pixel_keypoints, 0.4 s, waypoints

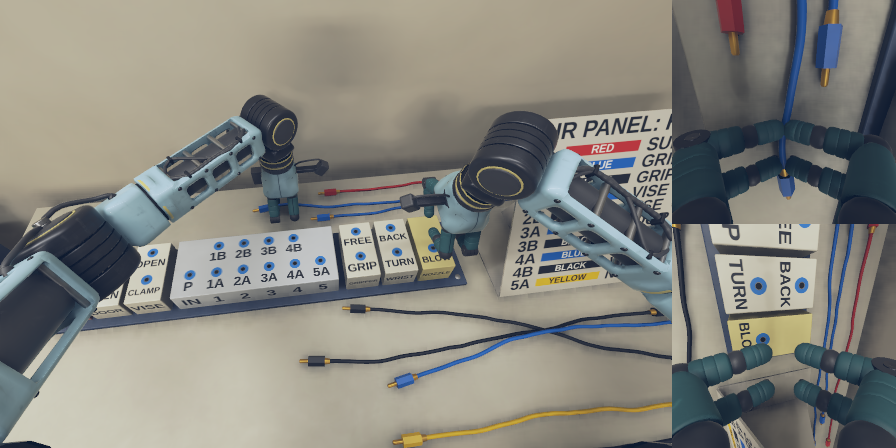R 170 1 546, -4 31 95, -12 -94 31, 16, tips 19 -16 109, 19 16 109, -19 16 109, -19 -16 109. L -104 -30 696, 0 58 82, 13 81 -57, 0, tips 19 7 108, 19 -7 108, -19 -9 109, -19 9 109. Base. Head 0 54. Camera 557, 0 -58 -81

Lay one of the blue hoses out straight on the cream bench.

R632456500604513501600486498t500500500i500498499m500499499r500501499 L436416497445483497445472497t500492494i500511491m500513490r500488491 B500501500
